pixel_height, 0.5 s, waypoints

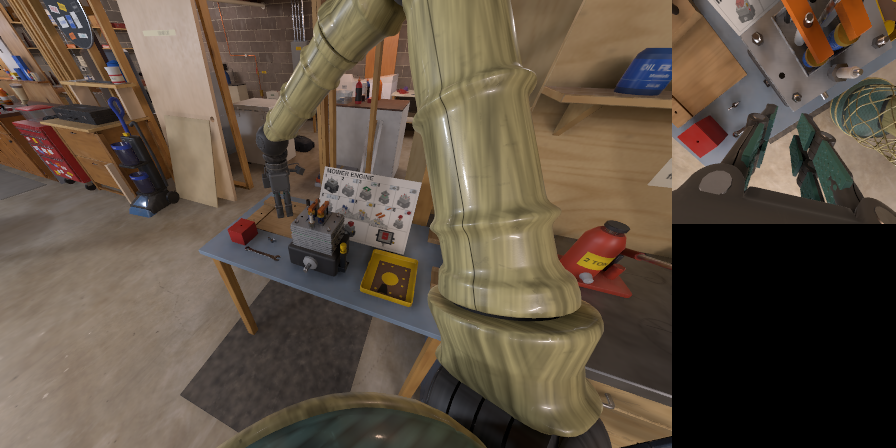R -176 427 631, 0 100 0, 28 0 -96, 28. Base. Head -32 38. Camera 682, 0 61 79, 100 0 0

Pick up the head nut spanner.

R259232122500566500500 B500500500 E501500
